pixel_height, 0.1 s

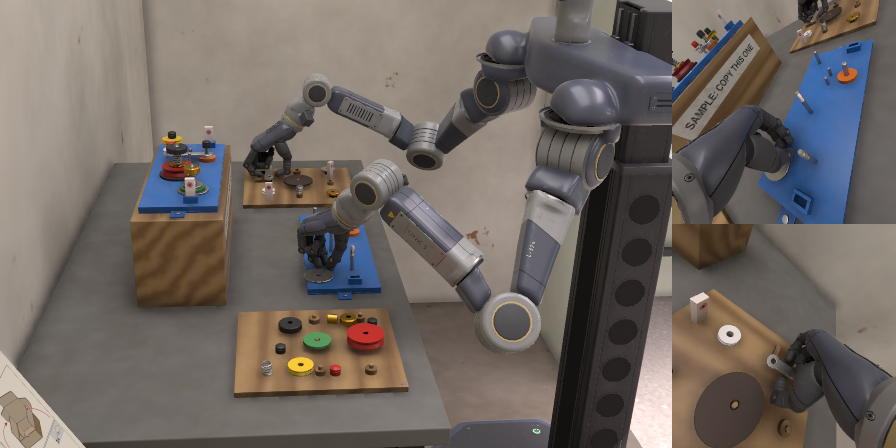R -147 693 1852, 0 100 0, -100 0 -8, 16, tips 18 25 106, 17 68 108, 6 44 75, -10 40 66, -21 39 60. L -7 676 1373, -3 99 11, 75 9 -65, 4, tips 16 -38 124, 24 -57 126, 6 -57 125, -10 -40 66, -21 -39 60. Base. Camera 693, 1 40 92, 100 -2 0

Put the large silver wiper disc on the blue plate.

R268177000t499500500i500500499m500500499r499500500l500500499 L323266015500500500504t497503501i500500499r500500500l500500500 B500500500
